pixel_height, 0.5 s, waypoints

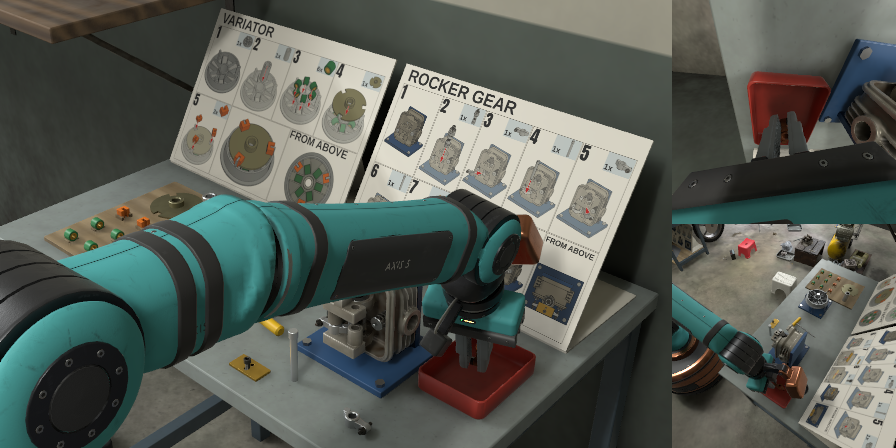R 174 707 912, 12 95 29, -92 0 39, 11. Camera 756, 0 49 87, 100 0 0

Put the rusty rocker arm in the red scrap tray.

R472371028499499500489
